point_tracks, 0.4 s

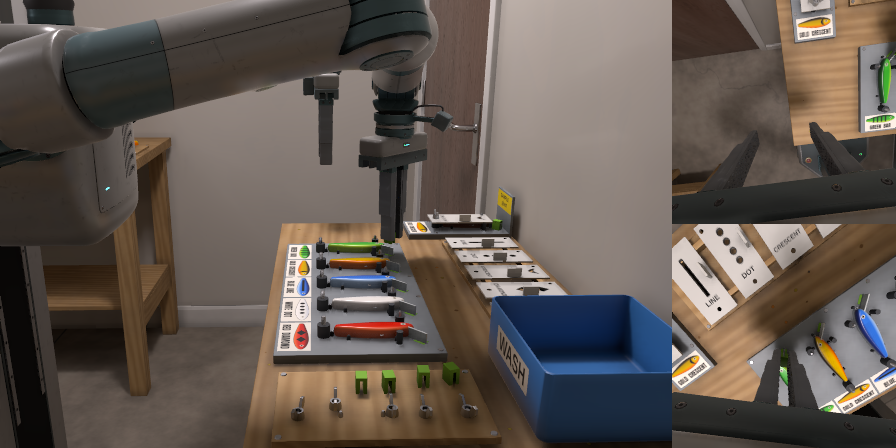R 96 13 1027, 0 96 28, -67 21 -71, 11. L -22 -143 1243, -1 96 29, 5 29 -96, 80. Base. Camera 350, 0 -96 -28
0: (392.8, 161.4, 0.994)
1: (396.1, 228.6, 1.039)
2: (385.1, 232.5, 1.016)
10: (324.5, 95.0, 1.209)
11: (325.1, 158.3, 1.195)
12: (323.4, 149.8, 1.291)
base: (0.000, 0.000, 0.000)

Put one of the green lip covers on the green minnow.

0: (392.7, 163.9, 0.994)
1: (395.0, 231.1, 1.038)
2: (385.4, 234.6, 1.019)
10: (324.6, 95.1, 1.210)
11: (325.2, 158.4, 1.196)
12: (323.5, 149.9, 1.292)
